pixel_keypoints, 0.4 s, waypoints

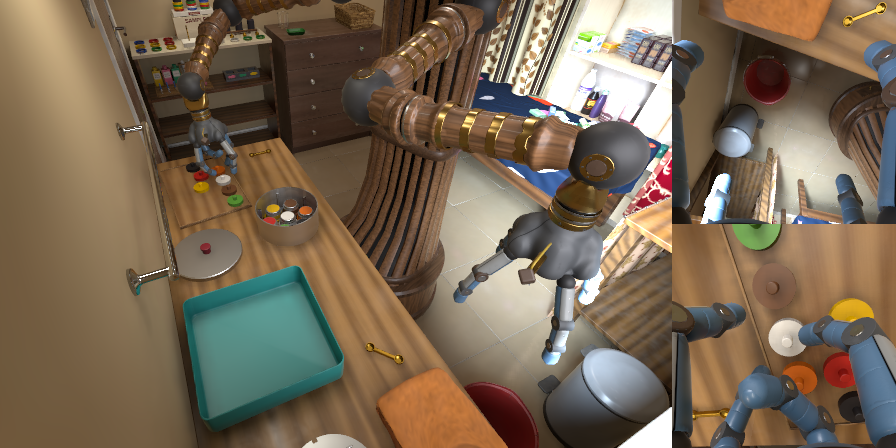R -415 -206 1295, 12 78 61, -86 -23 46, 19, tips 0 -64 179, 34 0 179, 0 -26 113, -35 0 179. L 328 125 633, -1 74 67, -100 -1 0, 195, tips 0 110 179, 110 0 179, 0 -110 179, -110 0 179. Base. Camera 798, 1 -74 -67

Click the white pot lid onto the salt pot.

R374372508388419508380416508i500500500m500500500r500500500 L713534500 B500500500
